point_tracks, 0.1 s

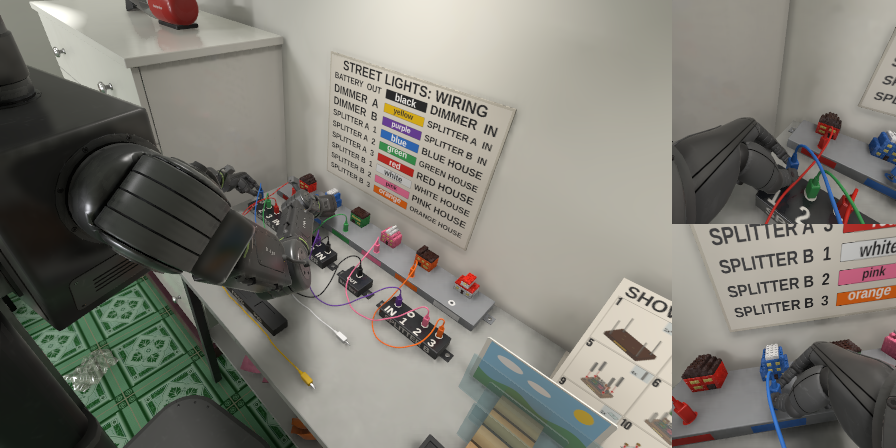R -49 -58 1113, -26 9 96, 94 -19 27, 2, tips 14 28 104, 13 48 105, 6 37 53, -9 36 47, -18 35 43. L -238 -98 1133, 72 53 46, 3 63 -77, 2, tips 13 -29 104, 13 -49 106, 5 -38 53, -8 -36 47, -18 -35 42. Base. Camera 701, 5 -78 -62
0: (328.5, 197.8, 0.998)
1: (315.4, 204.5, 1.110)
2: (322.3, 203.2, 1.116)
3: (0.014, 0.028, 0.104)
4: (0.013, 0.048, 0.105)
5: (0.006, 0.037, 0.053)
6: (-0.009, 0.036, 0.047)
7: (-0.018, 0.035, 0.043)
10: (224.9, 168.3, 1.078)
11: (257.5, 193.4, 1.125)
12: (258.5, 189.5, 1.142)
13: (0.013, -0.029, 0.104)
14: (0.013, -0.049, 0.106)
15: (0.005, -0.038, 0.053)
16: (-0.008, -0.036, 0.047)
17: (-0.018, -0.035, 0.042)
base: (0.000, 0.000, 0.000)

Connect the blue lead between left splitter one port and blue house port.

0: (328.4, 198.1, 0.999)
1: (315.6, 204.7, 1.112)
2: (321.9, 203.5, 1.117)
3: (0.014, 0.038, 0.101)
4: (0.015, 0.038, 0.102)
10: (224.4, 167.6, 1.083)
11: (256.9, 192.6, 1.130)
12: (257.8, 188.9, 1.146)
13: (0.014, -0.039, 0.101)
14: (0.015, -0.037, 0.102)
15: (0.005, -0.037, 0.053)
16: (-0.009, -0.036, 0.047)
17: (-0.018, -0.035, 0.043)
base: (0.000, 0.000, 0.001)
